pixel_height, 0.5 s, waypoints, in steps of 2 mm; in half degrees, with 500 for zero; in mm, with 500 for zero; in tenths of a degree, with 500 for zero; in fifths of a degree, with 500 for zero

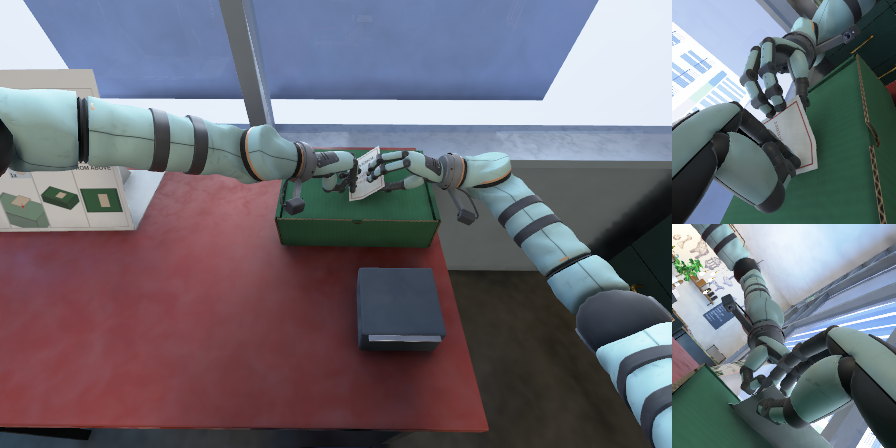R 73 370 402, -86 50 6, -51 -86 -6, 20, tips 13 20 105, 18 53 105, 3 53 105. L 28 400 414, 33 93 18, -81 37 -45, 0, tips 18 -37 68, 15 -40 105, 5 -37 62. Base. Head 0 39. Camera 1296, 0 77 63, 100 0 0

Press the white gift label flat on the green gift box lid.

R382178466500500500495t500505500i500500500m500500500 L350188448t501499500i500500500m500501500 B500500500 E500500
